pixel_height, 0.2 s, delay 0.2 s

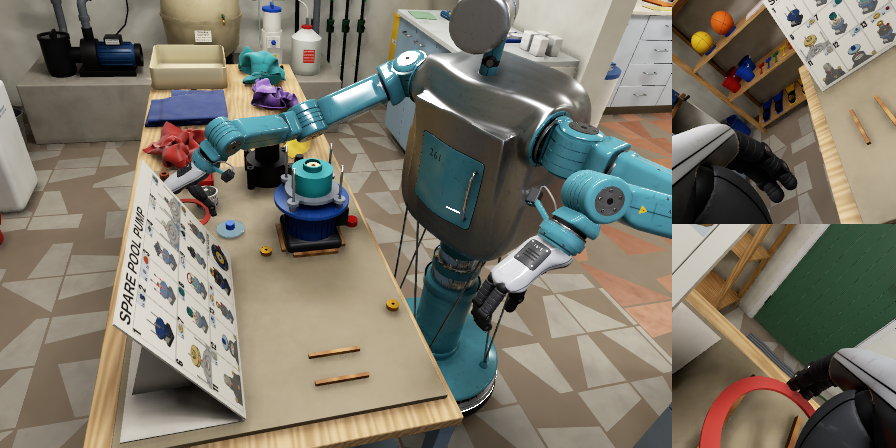R -315 667 908, -2 100 -1, -97 -2 -23, 96, tips 15 -20 118, 21 109 122, 4 110 124. L 291 522 504, 0 100 0, 84 0 55, 47, tips 15 -16 125, 24 -78 126, 7 -78 125. Base. Camera 735, 4 59 81, 100 -7 0

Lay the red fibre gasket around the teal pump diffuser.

R200176175500500500500t500504502i500495502m500495501 L497311212500500500501t500501500i500501500 B500500500
